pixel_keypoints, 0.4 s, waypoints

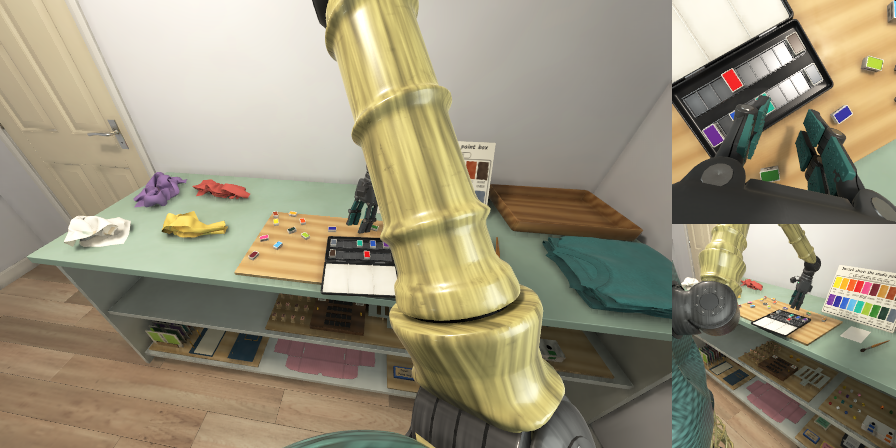R 78 0 838, -27 89 38, -63 -46 63, 45. Base. Head -40 36. Camera 572, 0 -81 -59

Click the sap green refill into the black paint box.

R543442568545494566529487545 B500500500
